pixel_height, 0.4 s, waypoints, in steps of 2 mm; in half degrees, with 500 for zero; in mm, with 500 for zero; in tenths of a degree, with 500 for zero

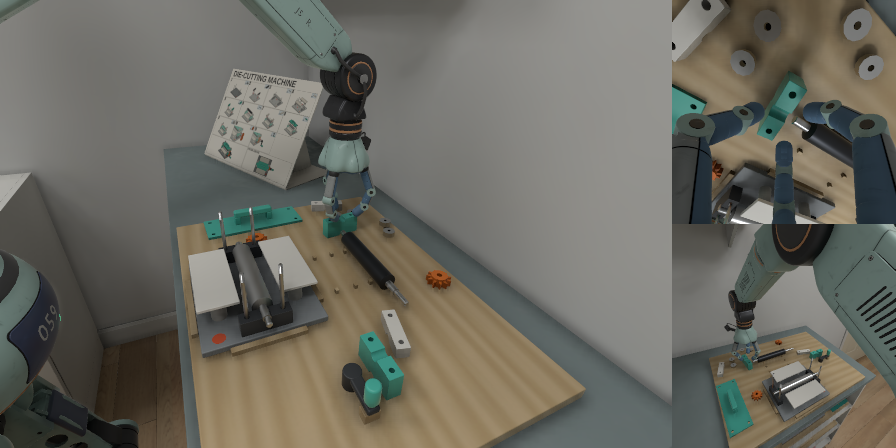R 22 322 636, 0 100 0, 51 0 -86, 41, tips 0 -29 147, 25 14 146, -25 14 146. Base. Camera 1237, 1 49 87, 100 -3 0

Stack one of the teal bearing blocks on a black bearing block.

R341218447500500500501t500500500i500500500m500500500 B500500500
